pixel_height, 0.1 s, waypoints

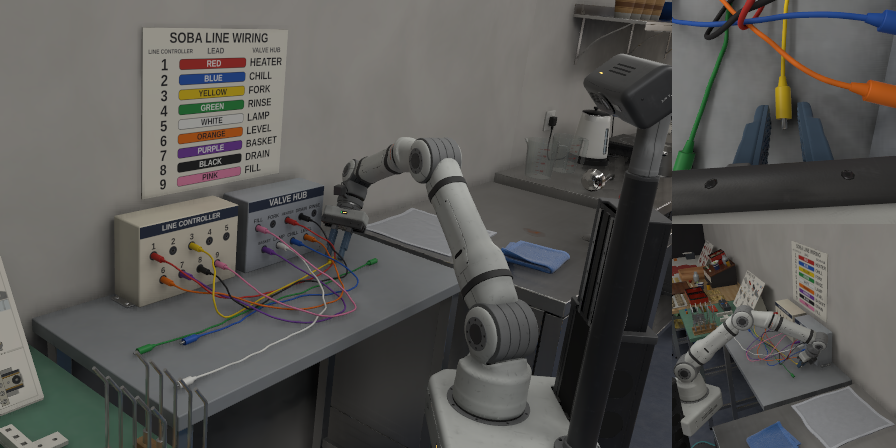R 55 662 1745, -21 81 -54, -93 0 36, 23. Base. Camera 681, 3 32 95, 100 -9 0

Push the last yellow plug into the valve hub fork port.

R334251026512500497500 B500500500
